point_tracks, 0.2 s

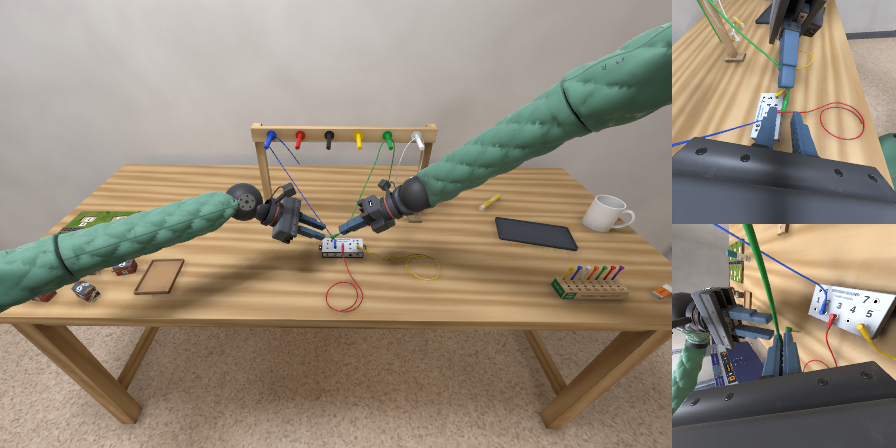R 23 14 815, -83 40 39, 53 34 78, 1. L -42 19 816, 83 34 44, -4 82 -57, 20. Camera 645, 0 -78 -62
0: (384.4, 208.9, 0.768)
1: (341.5, 226.9, 0.806)
2: (345.7, 229.6, 0.823)
10: (277.1, 214.3, 0.763)
11: (318.5, 236.9, 0.804)
12: (319.5, 223.9, 0.827)

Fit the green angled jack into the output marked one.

0: (384.3, 208.9, 0.768)
1: (341.6, 227.0, 0.807)
2: (345.5, 229.6, 0.823)
10: (281.7, 210.5, 0.784)
11: (321.0, 236.2, 0.812)
12: (323.4, 225.7, 0.835)
